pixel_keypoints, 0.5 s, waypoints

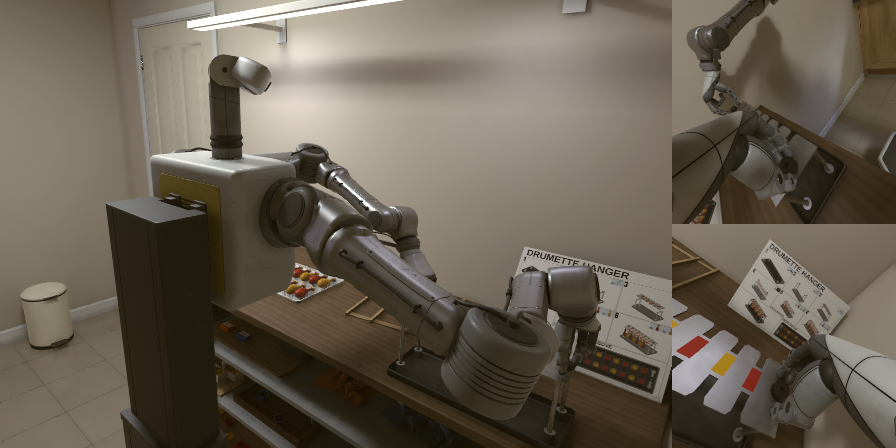R 482 289 913, -2 97 26, 71 -17 68, 35, tips 14 25 134, 26 76 136, 7 76 135, -11 43 71. L 203 217 1147, -3 96 28, -44 -27 86, 22, tips 15 -31 135, 26 -69 136, 7 -69 136, -11 -44 71. Base. Camera 691, 2 -96 -27

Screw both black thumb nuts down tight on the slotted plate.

R738627500730710508726699494t502510500i500495500m500491500r500500500 L579558502573619494578625508t503472488i497513494m499514493r500500495 B500500500
